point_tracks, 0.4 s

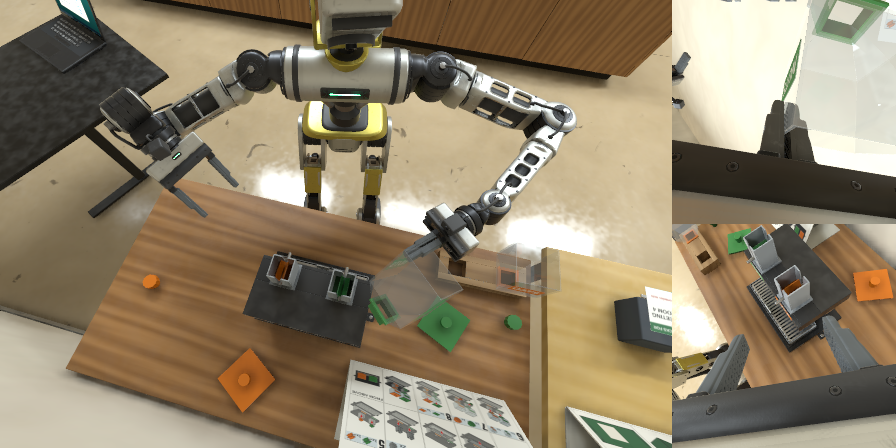R -247 -57 627, 56 67 48, -61 73 -30, 78. L 153 61 614, -87 46 -17, 49 76 -43, 3. Base. Camera 933, -1 -39 -92
0: (168.4, 150.1, 0.569)
1: (233.1, 179.5, 0.642)
2: (198.7, 212.5, 0.612)
10: (457.5, 225.5, 0.635)
11: (413.6, 257.3, 0.609)
12: (407.0, 248.4, 0.619)
base: (0.000, 0.000, 0.000)

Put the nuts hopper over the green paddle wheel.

0: (168.3, 150.0, 0.569)
1: (233.0, 179.4, 0.642)
2: (198.6, 212.4, 0.612)
10: (460.0, 230.7, 0.563)
11: (397.4, 249.2, 0.574)
12: (395.0, 240.0, 0.585)
